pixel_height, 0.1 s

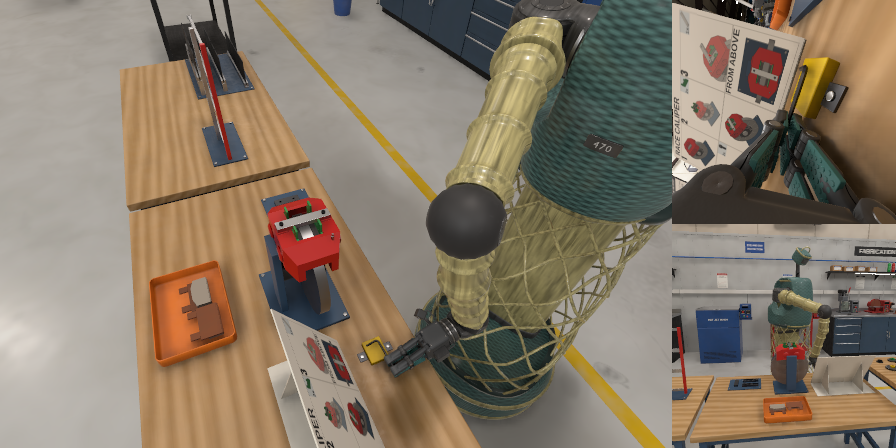R 154 915 386, -86 26 -43, 24 97 11, 4. Base. Camera 944, 1 72 69, 100 -1 0

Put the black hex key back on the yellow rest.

R394363029500500500496 B500500500
